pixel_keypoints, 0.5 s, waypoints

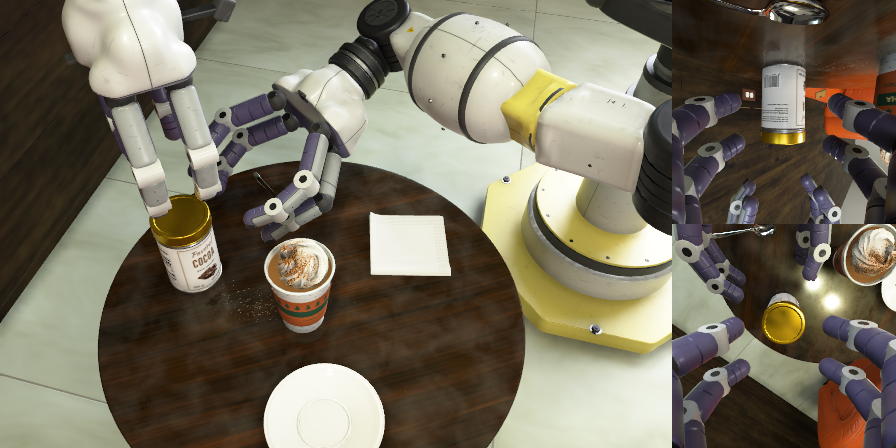R -210 -76 752, 0 65 76, 47 67 -57, 93, tips 29 -60 234, 29 59 235, -29 59 235, -29 -59 235. L -142 -39 894, -67 73 -10, 68 56 -48, 103, tips 29 65 234, 29 -65 235, -29 -65 235, -29 65 235. Camera 1228, 0 -65 -76

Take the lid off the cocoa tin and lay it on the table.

R311310526319383523348471522t500500500i500500500m500500500r500500500 L435406494403532495355463493t500499500i500500500m500501500r500499500
